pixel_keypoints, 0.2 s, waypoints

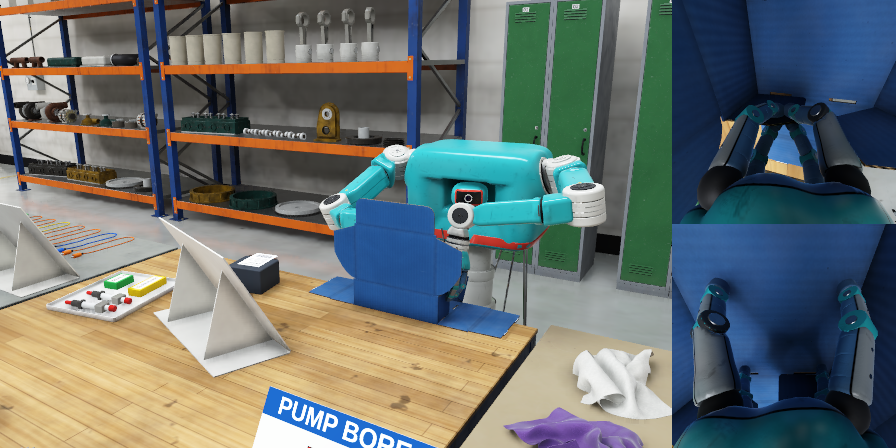R 149 206 1660, 2 97 25, -98 7 -19, 126, tips 0 -74 123, 73 0 123, 0 73 123, -76 0 122. L 289 188 1543, -18 98 8, -20 -12 97, 3, tips 0 8 122, 7 0 123, 0 -8 122, -7 0 122. Base. Camera 1454, -2 -96 -26

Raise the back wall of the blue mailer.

R550551501575607501526616502t500503501i499500501m500500499r503500501 L618544498608609497610613501t500485490i480498488m502523485r518498489 B500500500
